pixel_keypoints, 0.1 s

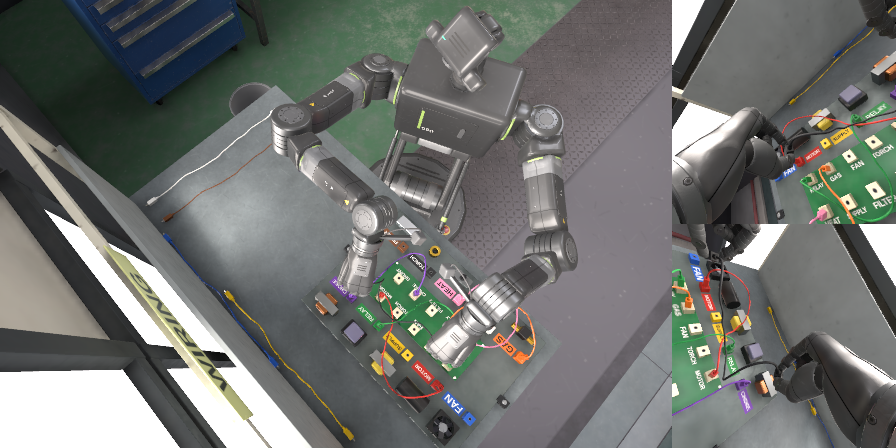R 52 143 954, -11 31 94, -18 93 -33, 1, tips 16 35 124, 18 57 126, 7 45 63, -10 43 56, -22 42 51. L 232 274 906, 9 41 91, 74 -64 21, 3, tips 15 -33 124, 16 -57 126, 6 -45 64, -10 -43 56, -21 -42 51. Base. Camera 1169, -1 -33 -94

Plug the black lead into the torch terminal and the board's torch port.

R535567503530579501528588504t503516494i501484493m500500500r500500499l500500500 L609665500600669503595677505t501493498i501507498m500500500r500500500l500500500 B500500500
